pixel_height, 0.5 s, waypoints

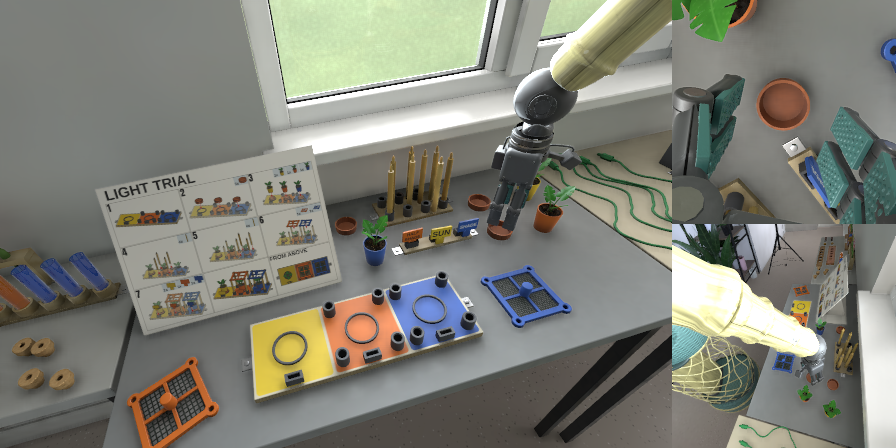R 319 448 526, 1 100 0, -58 1 -82, 70. Base. Camera 517, -5 66 75, 100 8 0

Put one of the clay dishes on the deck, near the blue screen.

R501224025500500500500 B500500500
